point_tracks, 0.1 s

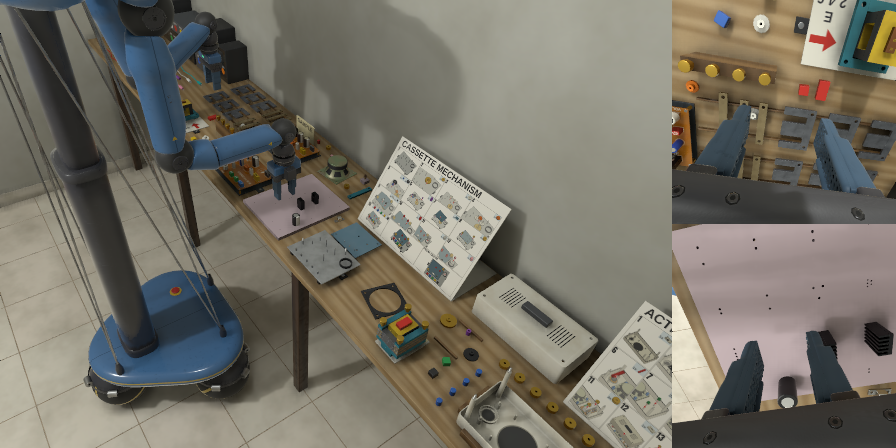R -163 -100 1636, -5 75 66, 81 -36 46, 41. L -464 -533 1941, -5 76 65, -57 -55 60, 60. Base. Camera 1068, 4 -76 -65
0: (282.9, 160.2, 1.557)
1: (275.4, 194.6, 1.622)
2: (291.8, 188.3, 1.650)
10: (208.4, 51.0, 1.863)
11: (207.6, 77.9, 1.965)
12: (216.6, 86.1, 1.917)
base: (0.000, 0.000, 0.000)

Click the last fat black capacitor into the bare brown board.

0: (290.9, 170.0, 1.521)
1: (283.0, 205.1, 1.586)
2: (299.7, 198.4, 1.614)
10: (208.4, 51.0, 1.862)
11: (207.6, 77.9, 1.965)
12: (216.6, 86.1, 1.917)
